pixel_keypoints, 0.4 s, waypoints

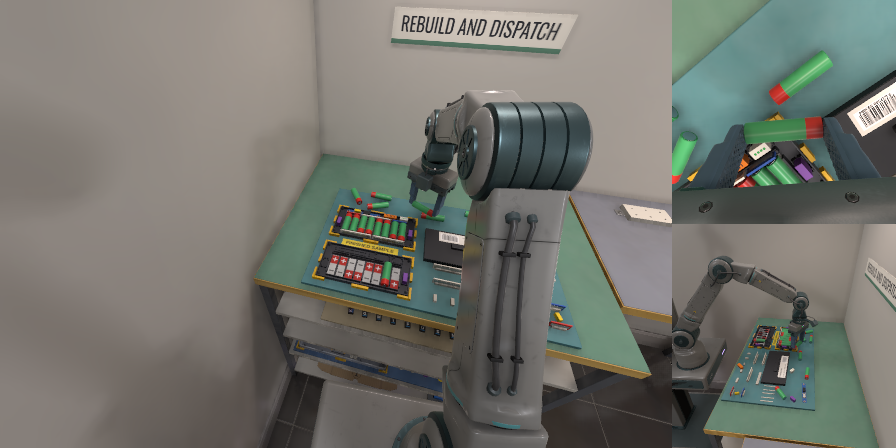R 241 -52 766, 2 71 71, 68 51 -52, 64. Base. Camera 586, 0 -70 -72

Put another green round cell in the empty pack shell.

R584453386568497404580528382
